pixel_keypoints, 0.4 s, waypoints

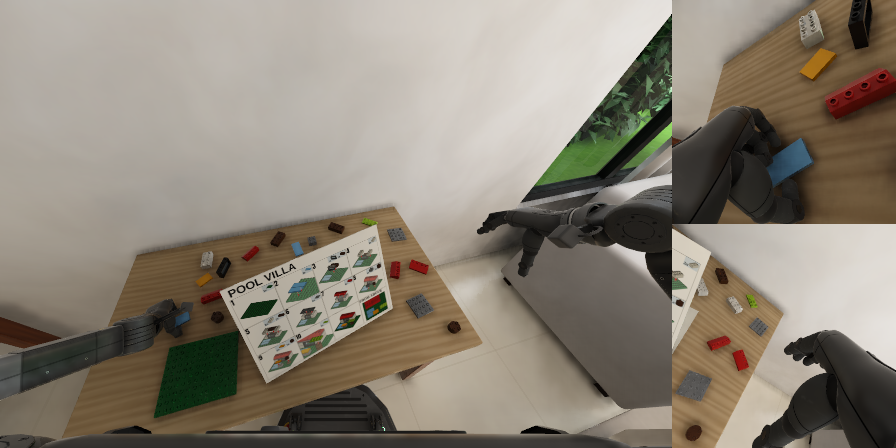R 367 55 495, 0 68 73, -26 -71 66, 96, tips 15 -12 123, 21 106 124, 4 106 125, -13 107 122, -28 104 102. L -496 308 706, 0 68 73, 56 61 -56, 26, tips 16 -18 107, 16 -75 107, 6 -43 74, -10 -40 66, -21 -40 60. Base. Head 0 47. Camera 726, 0 -68 -73

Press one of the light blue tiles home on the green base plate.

R700477499686568499646507499t500500500i500500500r500500500l500500500 L323622507345656502343635509t500500500i500500500m500500500r500500500l500500500 B500500500
